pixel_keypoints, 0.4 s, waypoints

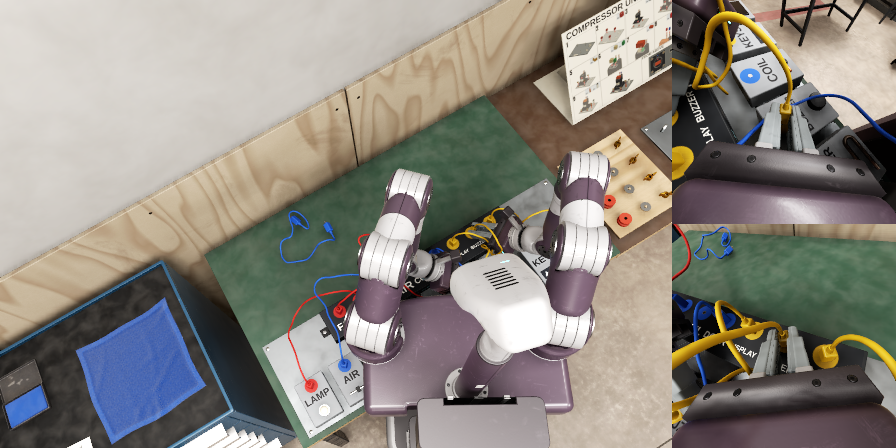R 377 18 1570, -64 -12 76, 50 -82 28, 15. L 361 155 1521, 87 32 38, -17 91 -37, 15. Base. Camera 1554, -12 -39 -91

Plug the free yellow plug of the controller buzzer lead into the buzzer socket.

R676517500637512501639503499 L598568503635593505635582502 B500500500
